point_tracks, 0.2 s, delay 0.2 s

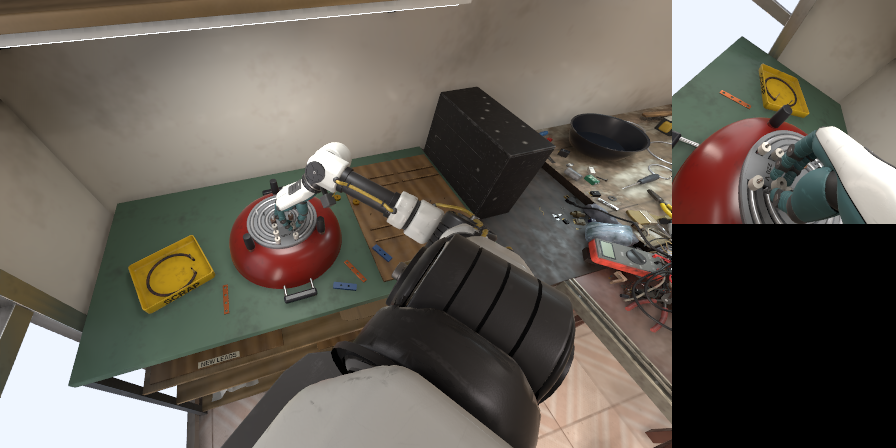R -115 -1 762, -3 64 76, -99 5 -9, 7, tips 14 37 125, 24 57 126, 6 59 125, -10 42 59, -22 41 54. Base. Head -51 51. Camera 732, 0 -63 -78
0: (288.6, 190.4, 0.670)
1: (297.8, 222.4, 0.763)
2: (287.9, 222.9, 0.761)
3: (0.014, 0.037, 0.125)
4: (0.024, 0.057, 0.126)
5: (0.006, 0.059, 0.125)
6: (-0.010, 0.042, 0.059)
7: (-0.022, 0.041, 0.054)
base: (0.000, 0.000, 0.000)
head: (-0.890, 0.888)

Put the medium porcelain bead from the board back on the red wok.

0: (289.3, 192.6, 0.676)
1: (297.1, 224.1, 0.768)
2: (289.8, 224.5, 0.767)
3: (0.015, 0.040, 0.124)
4: (0.023, 0.055, 0.125)
5: (0.007, 0.058, 0.125)
6: (-0.010, 0.041, 0.061)
7: (-0.021, 0.040, 0.055)
